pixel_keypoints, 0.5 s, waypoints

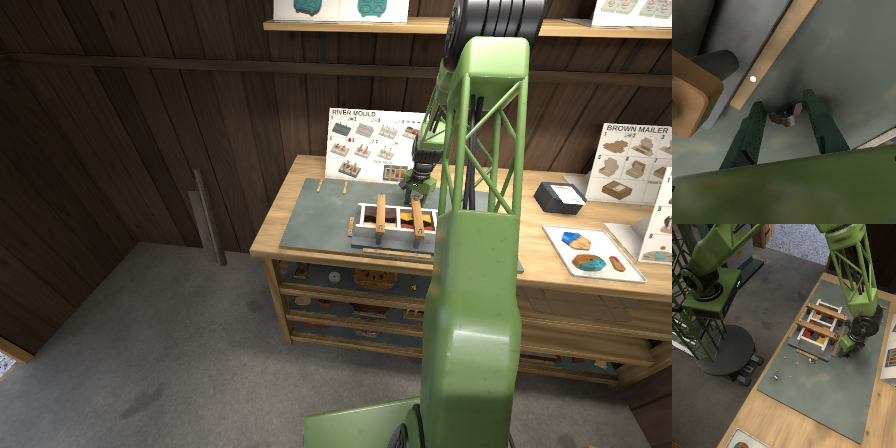R 301 -69 1079, 0 74 67, -72 -47 51, 50. Base. Camera 1534, 0 -74 -67

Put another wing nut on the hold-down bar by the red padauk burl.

R582434501582477504569468498 B500500500
